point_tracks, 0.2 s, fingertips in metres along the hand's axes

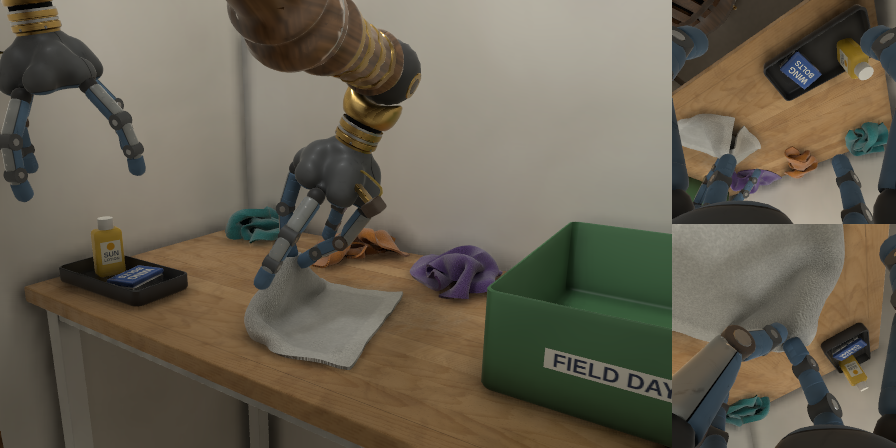R -51 42 817, -42 83 38, -84 -51 19, 1, tips 0 -9 180, 116 0 177, 0 12 181, -115 0 177. L -368 -88 809, 11 91 41, -93 -5 37, 180, tips 0 100 179, 99 0 179, 0 -99 179, -100 0 179. Base. Camera 339, 0 -97 -25
0: (334.2, 180.9, 0.772)
1: (306.0, 255.4, 0.815)
2: (293.8, 247.8, 0.819)
3 thumb: (0.000, -0.009, 0.180)
4 index: (0.116, 0.000, 0.177)
5 middle: (0.000, 0.012, 0.181)
6 ring: (-0.115, 0.000, 0.177)
10: (52.3, 77.7, 0.760)
11: (28.5, 161.5, 0.845)
12: (134.4, 162.7, 0.772)
13 thumb: (0.000, 0.100, 0.179)
14 index: (0.099, 0.000, 0.179)
15 middle: (0.000, -0.099, 0.179)
16 ring: (-0.100, 0.000, 0.179)
base: (0.000, 0.000, 0.000)

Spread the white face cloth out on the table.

0: (343.7, 185.5, 0.769)
1: (311.9, 258.3, 0.813)
2: (300.6, 250.7, 0.816)
3 thumb: (0.000, 0.002, 0.174)
4 index: (0.115, 0.000, 0.177)
5 middle: (0.000, -0.004, 0.172)
6 ring: (-0.116, 0.000, 0.177)
10: (52.2, 77.7, 0.760)
11: (28.4, 161.5, 0.845)
12: (134.4, 162.7, 0.772)
14 index: (0.100, 0.000, 0.179)
15 middle: (0.000, -0.100, 0.179)
